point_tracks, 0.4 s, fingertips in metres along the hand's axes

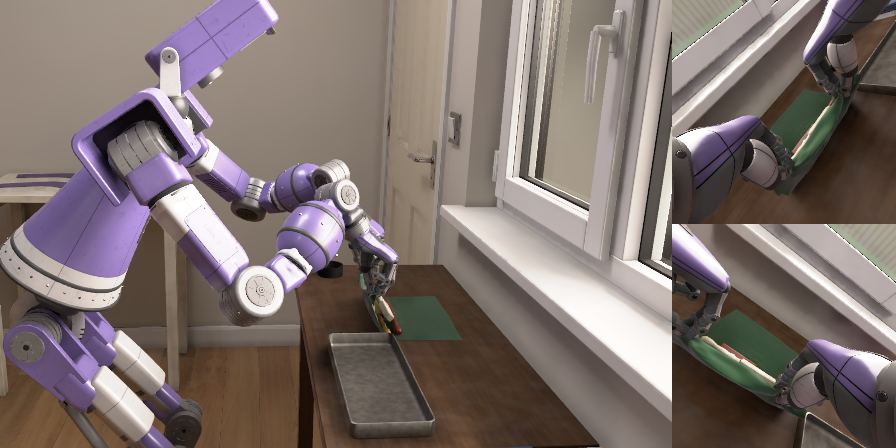R 81 141 1459, -12 96 24, 99 9 13, 0, tips 15 42 125, 24 53 126, 2 48 126, -10 40 59. L 62 99 1615, -11 96 27, -95 -18 24, 0, tips 16 -46 122, 23 -54 125, 5 -52 124, -10 -43 56. Base. Camera 584, 3 -97 -25
0: (380.5, 235.2, 1.430)
1: (368.3, 289.0, 1.458)
2: (377.6, 289.8, 1.461)
3 thumb: (0.015, 0.042, 0.125)
4 index: (0.024, 0.053, 0.126)
5 middle: (0.002, 0.048, 0.126)
6 ring: (-0.010, 0.040, 0.059)
10: (367.6, 216.0, 1.582)
11: (357.2, 264.1, 1.617)
12: (365.4, 265.8, 1.612)
13 thumb: (0.016, -0.046, 0.122)
14 index: (0.023, -0.054, 0.125)
15 middle: (0.005, -0.052, 0.124)
16 ring: (-0.010, -0.043, 0.056)
base: (0.000, 0.000, 0.000)

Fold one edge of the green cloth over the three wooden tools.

0: (388.2, 235.5, 1.433)
1: (374.3, 289.0, 1.460)
2: (383.4, 290.0, 1.462)
3 thumb: (0.017, 0.061, 0.117)
4 index: (0.021, 0.042, 0.122)
5 middle: (0.005, 0.038, 0.121)
6 ring: (-0.010, 0.043, 0.056)
10: (375.3, 216.0, 1.584)
11: (363.0, 263.5, 1.620)
12: (371.1, 265.4, 1.615)
13 thumb: (0.016, -0.055, 0.118)
14 index: (0.022, -0.048, 0.122)
15 middle: (0.005, -0.048, 0.122)
16 ring: (-0.010, -0.042, 0.056)
